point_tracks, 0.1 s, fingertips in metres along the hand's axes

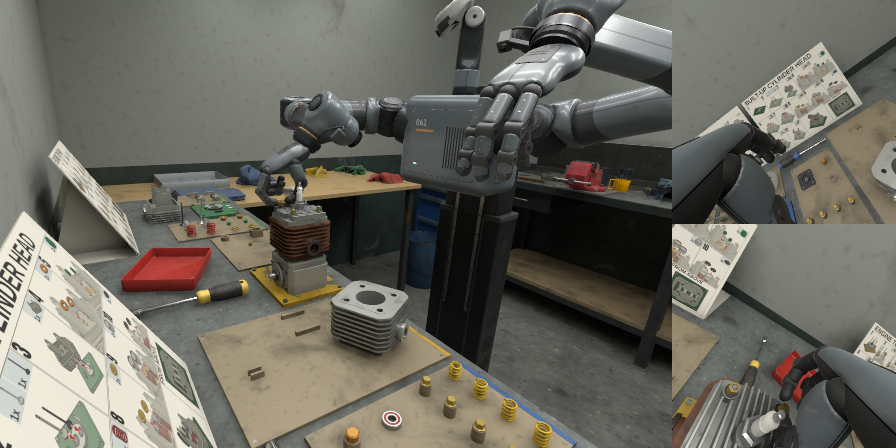R -119 -41 797, -4 95 30, -94 7 -32, 6, tips 18 30 107, 25 62 108, 6 44 74, -13 41 66. L 197 -74 442, -3 96 29, 77 -16 62, 96, tips 17 13 122, 29 -106 123, 6 -107 125, -18 -107 121. Base. Camera 379, 4 -95 -29
0: (279.2, 147.6, 0.761)
1: (285.7, 203.7, 0.801)
2: (273.7, 204.3, 0.793)
3 thumb: (0.018, 0.030, 0.107)
4 index: (0.025, 0.062, 0.108)
5 middle: (0.006, 0.044, 0.074)
6 ring: (-0.013, 0.041, 0.066)
10: (517.4, 51.8, 0.407)
11: (521.8, 158.5, 0.478)
12: (473.7, 164.4, 0.406)
13 thumb: (0.017, 0.013, 0.122)
14 index: (0.029, -0.106, 0.123)
15 middle: (0.006, -0.107, 0.125)
16 ring: (-0.018, -0.107, 0.121)
base: (0.000, 0.000, 0.000)

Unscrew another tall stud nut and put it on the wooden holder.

0: (279.3, 147.7, 0.760)
1: (284.9, 203.9, 0.800)
2: (274.8, 204.4, 0.793)
3 thumb: (0.018, 0.034, 0.107)
4 index: (0.025, 0.058, 0.108)
6 ring: (-0.013, 0.041, 0.067)
10: (518.0, 52.1, 0.406)
11: (522.2, 158.9, 0.477)
12: (474.2, 164.8, 0.405)
